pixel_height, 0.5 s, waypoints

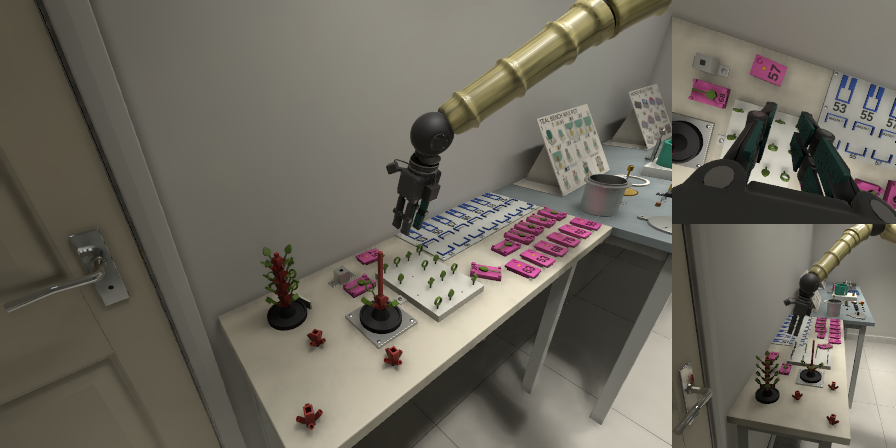R 155 373 709, -14 97 20, 82 0 57, 30. Camera 506, -3 46 89, 100 7 0

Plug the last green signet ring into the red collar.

R417233082510500507500
